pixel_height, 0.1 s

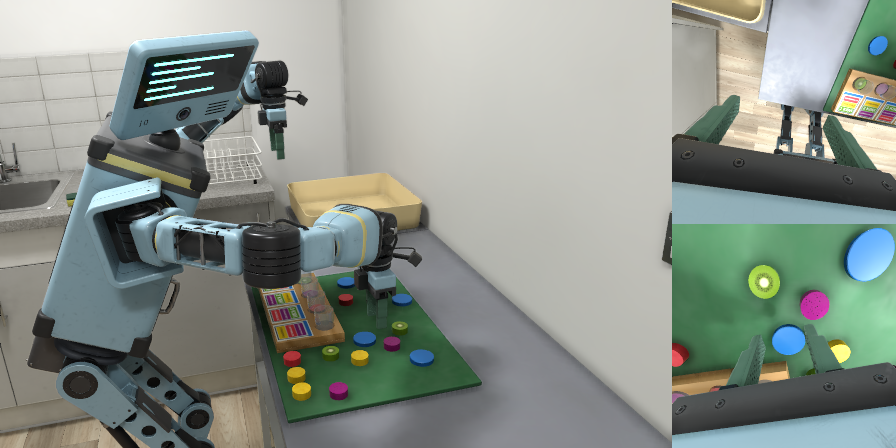R 62 651 1146, -1 100 0, 30 0 -96, 48. L -180 390 1637, 0 100 0, 25 0 -97, 100. Base. Camera 717, -1 35 94, 100 4 0

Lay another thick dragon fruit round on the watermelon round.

R388327054500500500500 L276149327 B500500500
